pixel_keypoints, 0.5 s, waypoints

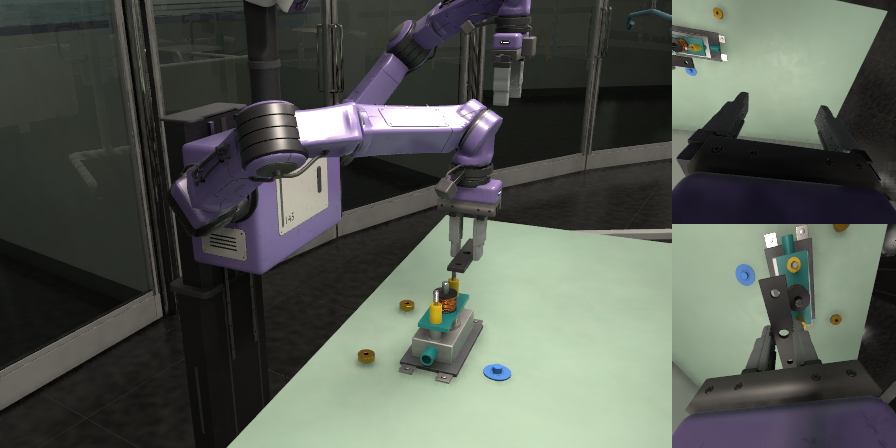R 223 44 1097, 2 94 35, -90 -13 42, 28. L 348 -261 1304, 3 94 35, 47 -32 82, 94. Base. Camera 609, -3 -94 -35

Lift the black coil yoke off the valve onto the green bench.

R672511544680608543656603540 L673215500676301500662314500 B500500500
